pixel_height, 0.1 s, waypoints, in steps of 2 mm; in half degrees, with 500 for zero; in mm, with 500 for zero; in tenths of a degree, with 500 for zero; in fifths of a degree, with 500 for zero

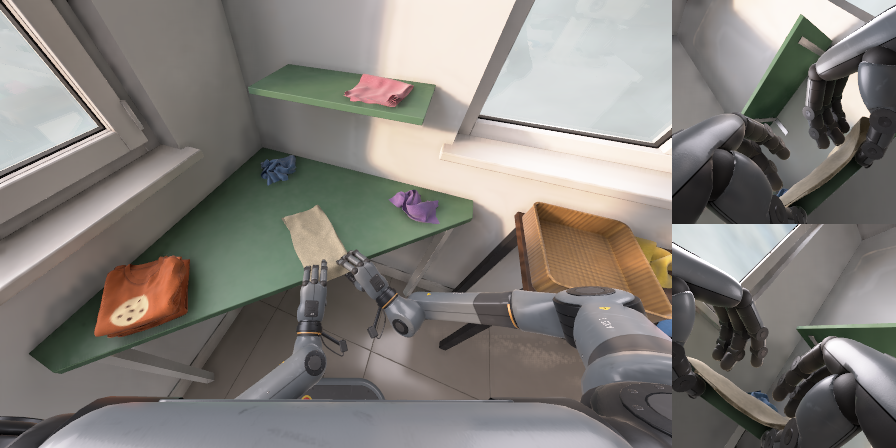R 25 611 334, -60 48 65, -31 -88 36, 25, tips 17 23 124, 25 68 125, 6 61 125, -14 67 121. L -49 611 303, -3 48 88, -7 87 -48, 39, tips 17 -22 123, 28 -91 125, 6 -64 124, -14 -65 121. Base. Head 0 50. Camera 1397, 0 77 64, 100 0 0

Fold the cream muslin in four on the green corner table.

R344266395500500500486t500506500i499491499m500491499r500493500 L318275395501500500494t500497500i500500500m500507500r501508500 B500500500 E502500
